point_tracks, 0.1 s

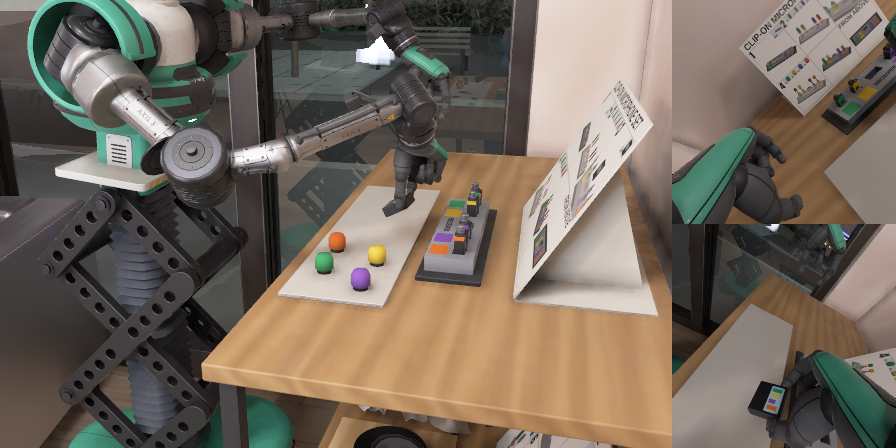R 121 -48 1215, -12 90 41, 41 -33 85, 24, tips 15 19 124, 15 73 125, 6 44 64, -9 41 58, -21 40 52. L 194 -232 1467, 2 94 34, -90 -14 42, 28, tips 15 -17 124, 15 -77 125, 7 -43 74, -10 -40 66, -22 -39 60. Base. Camera 1312, -1 -94 -34
0: (416.0, 129.1, 1.166)
1: (400.4, 199.3, 1.197)
2: (408.7, 191.7, 1.234)
3: (0.015, 0.019, 0.124)
4: (0.015, 0.073, 0.125)
5: (0.006, 0.044, 0.064)
6: (-0.009, 0.041, 0.058)
7: (-0.021, 0.040, 0.052)
10: (429.5, 53.3, 1.426)
11: (416.8, 111.1, 1.477)
12: (438.8, 112.8, 1.456)
13: (0.015, -0.017, 0.124)
14: (0.015, -0.077, 0.125)
15: (0.007, -0.043, 0.074)
16: (-0.010, -0.040, 0.066)
17: (-0.022, -0.039, 0.060)
base: (0.000, 0.000, 0.000)

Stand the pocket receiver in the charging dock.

0: (414.4, 123.2, 1.169)
1: (412.2, 194.4, 1.196)
2: (416.9, 189.5, 1.222)
3: (0.016, 0.033, 0.122)
4: (0.017, 0.059, 0.123)
5: (0.006, 0.045, 0.063)
6: (-0.010, 0.041, 0.057)
10: (429.4, 53.3, 1.426)
11: (416.8, 111.1, 1.477)
12: (438.8, 112.7, 1.456)
17: (-0.021, -0.039, 0.059)
